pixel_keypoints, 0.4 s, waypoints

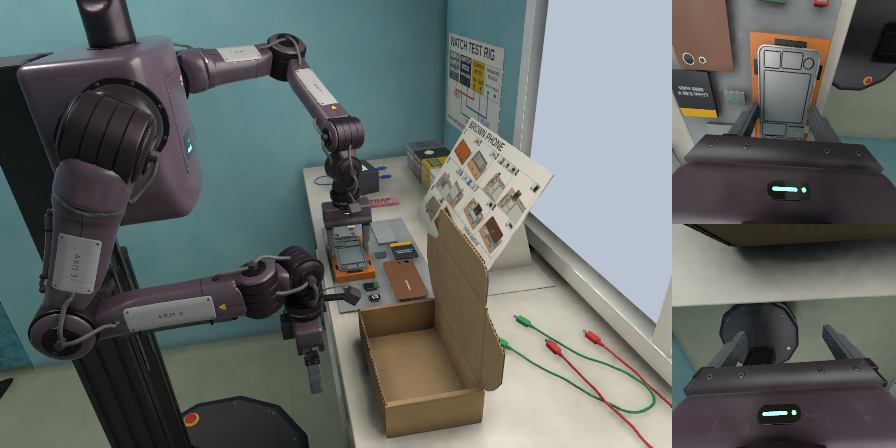R -45 260 890, 8 88 47, 17 45 -88, 110. L 32 58 1153, 8 88 47, -99 13 -8, 71. Base. Camera 1395, -8 -88 -47

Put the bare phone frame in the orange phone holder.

R468629500471670500480744500 L509469500491539500533530501 B500500500
